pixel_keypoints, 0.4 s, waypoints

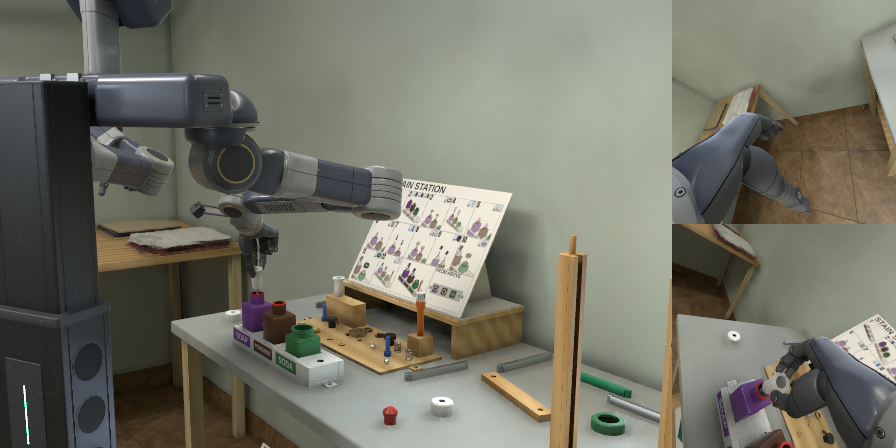R -183 99 1672, 4 93 36, 19 -36 91, 24, tips 15 27 124, 24 66 125, 6 66 125, -10 43 56, -22 42 51. L -577 -93 1957, 0 99 17, -45 15 -88, 96, tips 15 12 123, 21 -106 124, 4 -106 125, -13 -107 122, -28 -104 102. Base. Camera 564, 0 -99 -17

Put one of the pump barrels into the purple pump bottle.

R415500503417578507421569499t501510498i499495499m500495498r500500500l501499501 L281379500267450500298443500 B500500500
